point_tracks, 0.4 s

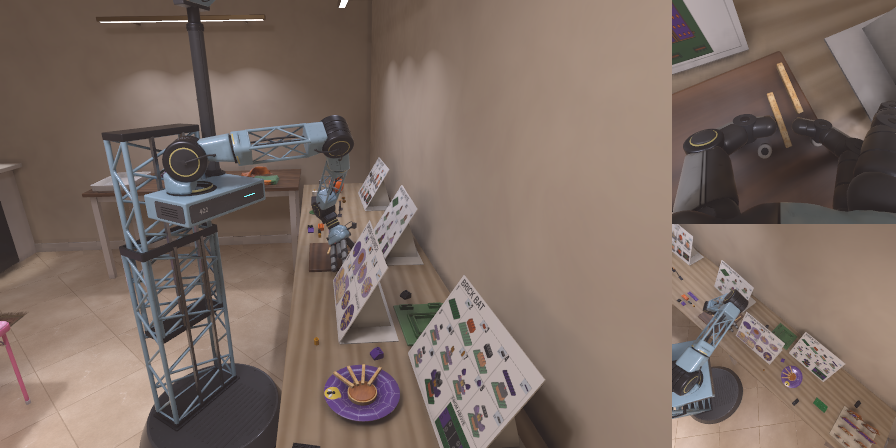R 78 167 1778, 48 87 -6, -47 20 -86, 18, tips 0 -22 157, 30 122 159, 0 20 160, -30 125 157. Base. Camera 792, -2 -94 -34
0: (339.4, 236.7, 1.786)
1: (354.1, 258.9, 1.795)
2: (350.5, 261.3, 1.762)
3: (0.000, -0.022, 0.157)
4: (0.030, 0.122, 0.159)
5: (0.000, 0.020, 0.160)
6: (-0.030, 0.125, 0.157)
base: (0.000, 0.000, 0.000)

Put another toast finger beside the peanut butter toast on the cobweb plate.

0: (339.4, 237.0, 1.786)
1: (353.5, 259.6, 1.790)
2: (350.9, 261.3, 1.767)
3: (0.000, -0.018, 0.158)
4: (0.030, 0.125, 0.156)
5: (0.000, 0.013, 0.160)
6: (-0.030, 0.124, 0.158)
